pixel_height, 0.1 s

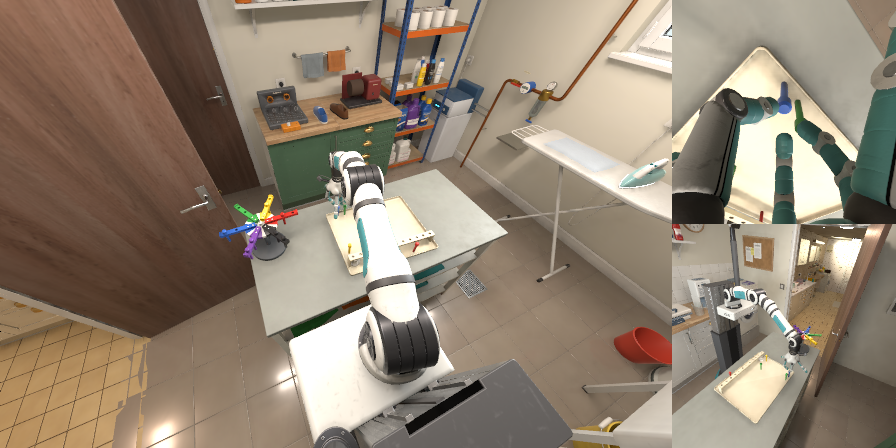R 9 820 808, 0 100 0, 97 0 22, 27, tips 0 -21 147, 113 -37 129, 13 18 146, -12 18 146, -110 -36 132. Base. Camera 933, 0 78 63, 100 0 0

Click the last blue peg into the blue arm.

R337201110500500500499t500500500i500500501m500499500r500500500l497499496 B500500500
